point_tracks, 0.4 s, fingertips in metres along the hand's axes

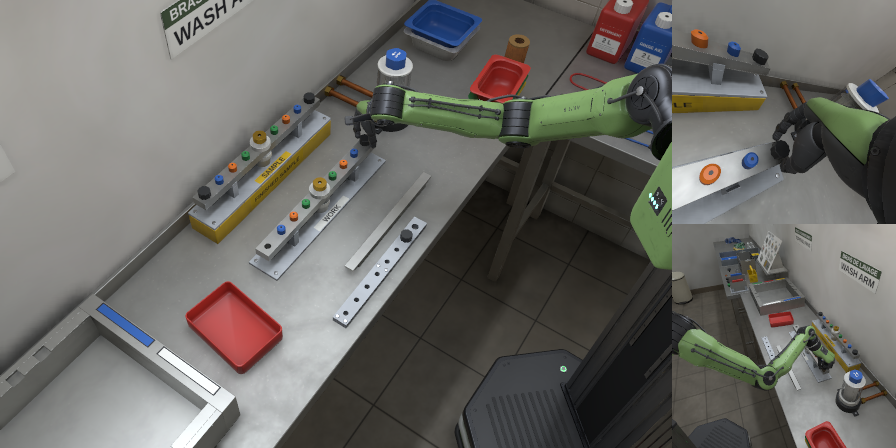R 72 -208 1570, -1 62 79, -18 -77 61, 12, tips 1 27 125, 31 64 126, 6 45 69, -10 41 61. Base. Camera 1183, 1 -62 -79
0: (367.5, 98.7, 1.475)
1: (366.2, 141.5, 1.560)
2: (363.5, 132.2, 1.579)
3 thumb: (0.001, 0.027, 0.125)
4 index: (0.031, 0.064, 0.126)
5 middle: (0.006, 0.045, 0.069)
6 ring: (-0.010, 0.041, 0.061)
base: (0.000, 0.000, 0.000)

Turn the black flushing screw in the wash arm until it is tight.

0: (367.5, 98.7, 1.475)
1: (365.7, 139.8, 1.563)
2: (364.0, 134.0, 1.576)
3 thumb: (0.012, 0.045, 0.123)
4 index: (0.024, 0.047, 0.122)
5 middle: (0.006, 0.045, 0.068)
6 ring: (-0.010, 0.041, 0.062)
